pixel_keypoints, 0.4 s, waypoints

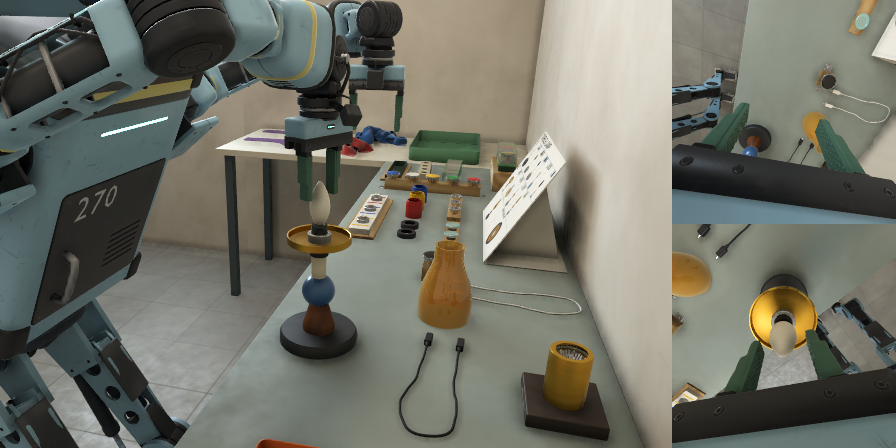R -28 -57 908, -1 94 33, -67 24 -71, 51. L 83 -209 1161, -1 94 33, 98 7 -16, 80. Base. Camera 529, 2 -94 -33

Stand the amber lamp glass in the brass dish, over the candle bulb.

R468294386487413390448424393 L566308459588399460539395461 B500500500
